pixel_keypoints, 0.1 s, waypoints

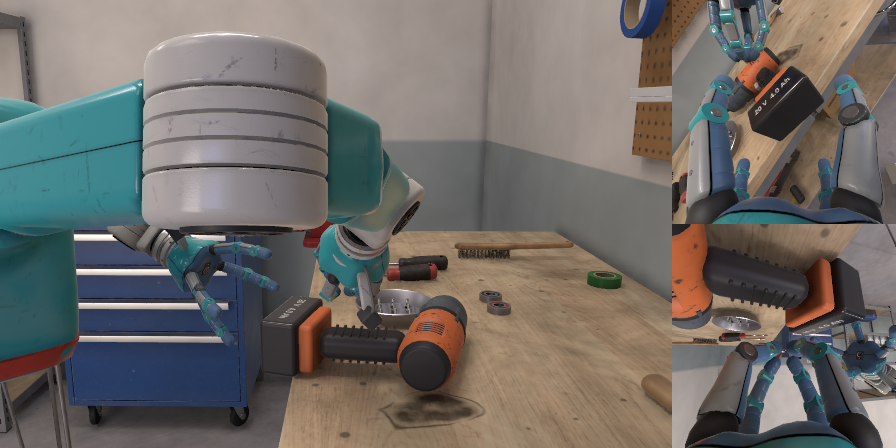R 8 75 765, -16 48 86, -79 -59 18, 12, tips 0 -12 124, 13 0 124, 0 13 124, -15 0 124. L -128 104 841, 82 49 -31, -42 12 -90, 126, tips 0 73 123, 73 0 123, 0 -73 123, -73 0 123. Camera 1247, 0 -98 -20

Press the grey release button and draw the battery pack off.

R523522500511593501499578498t500508499i492500499m500492499r508500499 L347543499377626500435591500
